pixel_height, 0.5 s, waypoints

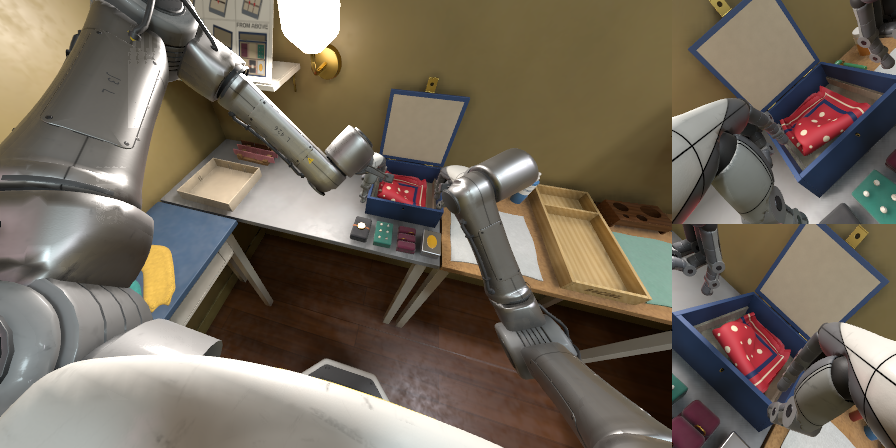R 289 451 447, 0 99 10, 6 -10 99, 7, tips 16 34 134, 17 67 135, 7 47 80, -11 43 71. L 106 452 499, 5 99 9, -48 10 -87, 62, tips 11 -2 133, 25 -99 135, 5 -62 108, -12 -52 99. Base. Camera 604, 0 78 63, 100 0 0

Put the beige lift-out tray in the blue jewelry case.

R438199152500500500493t505528491i508512500m499501512r498500512 L371187152500500500509t500500500i500500500m500481512r500481514 B500500500
